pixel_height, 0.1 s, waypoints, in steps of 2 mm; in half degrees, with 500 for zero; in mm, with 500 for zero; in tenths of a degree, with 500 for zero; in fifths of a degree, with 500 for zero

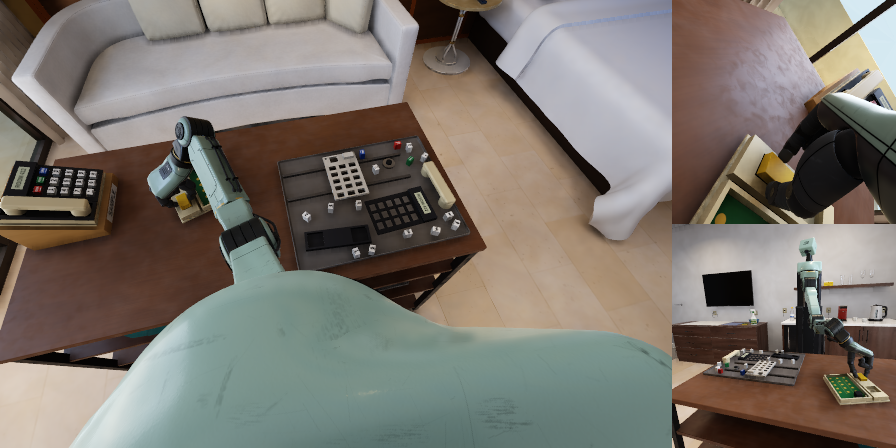R -469 723 495, -15 97 18, -84 -3 -55, 16, tips 19 32 148, 20 80 150, 9 54 76, -13 52 68. Base. Head -20 60. Camera 1567, 0 87 49, 100 0 0

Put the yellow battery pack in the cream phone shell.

R181198423501500500502t500498500i499502500m500500500r500499500 B500500500 E501500
